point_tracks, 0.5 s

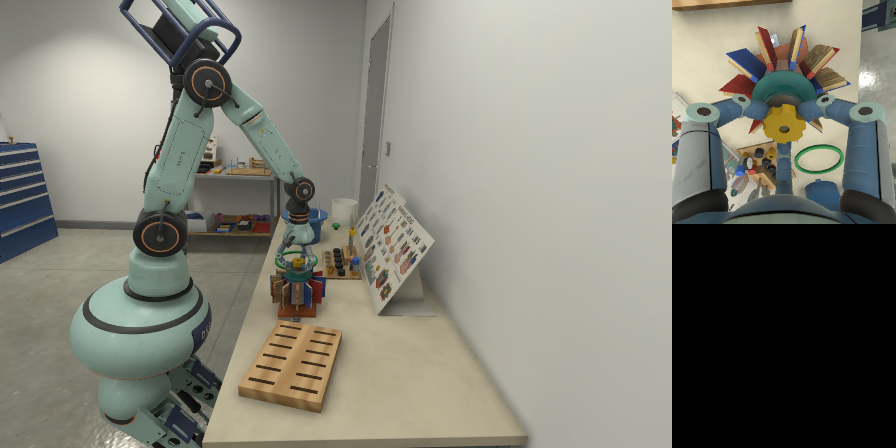R -118 133 1018, -5 94 33, -71 -26 66, 36, tips 0 -26 132, 23 12 132, -22 13 132. Base. Camera 612, 5 -94 -33
0: (297.9, 229.6, 0.978)
1: (303.2, 268.4, 0.999)
2: (292.0, 262.3, 1.036)
3: (0.000, -0.026, 0.132)
4: (0.023, 0.012, 0.132)
5: (-0.022, 0.013, 0.132)
base: (0.000, 0.000, 0.000)

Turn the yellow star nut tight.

0: (297.9, 229.8, 0.978)
1: (294.5, 268.1, 0.999)
2: (300.3, 262.7, 1.036)
3: (0.000, -0.016, 0.127)
4: (0.009, 0.006, 0.125)
5: (-0.010, 0.005, 0.124)
